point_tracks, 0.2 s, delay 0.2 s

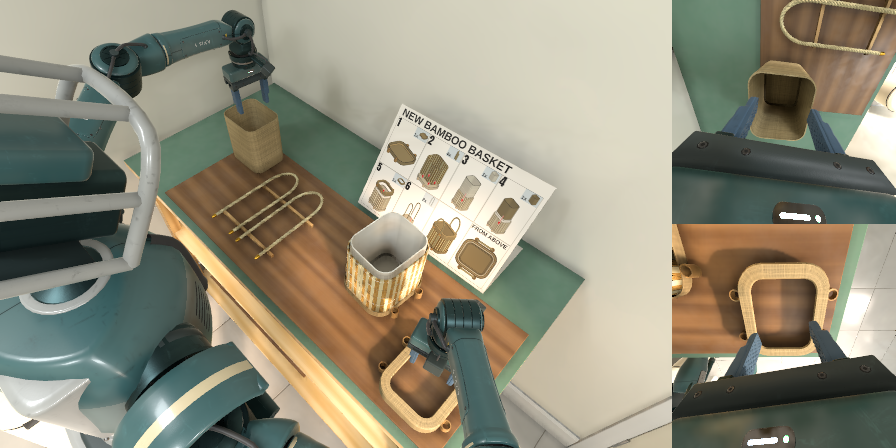R 187 276 800, 0 62 78, 84 42 -34, 68. L -226 -329 1129, 1 62 79, -79 49 -37, 69. Base. Camera 901, 0 -63 -78
0: (444.9, 341.3, 0.706)
1: (411.3, 354.2, 0.814)
2: (453.1, 378.7, 0.785)
10: (243.9, 61.4, 1.035)
11: (237.5, 108.5, 1.112)
12: (265.9, 96.0, 1.145)
base: (0.000, 0.000, 0.000)

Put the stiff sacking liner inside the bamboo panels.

0: (441.5, 345.4, 0.712)
1: (411.2, 354.1, 0.825)
2: (447.4, 386.4, 0.786)
10: (237.3, 57.8, 1.060)
11: (232.8, 104.8, 1.136)
12: (258.7, 91.0, 1.174)
